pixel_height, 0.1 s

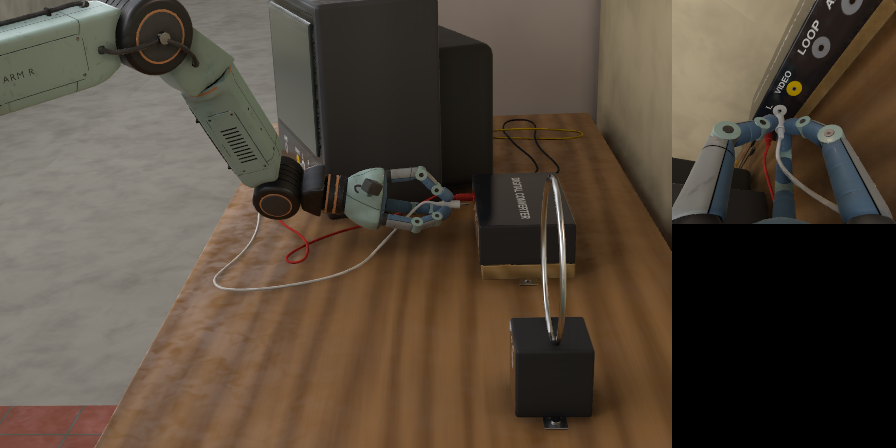R 132 517 1417, 99 17 -2, -17 99 1, 6, tips 0 -16 146, 6 4 145, -7 5 145. Base. Camera 569, -2 35 94, 100 6 0

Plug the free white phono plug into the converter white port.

R445206050500500499494t500512494i487492491m512493492 B500500500
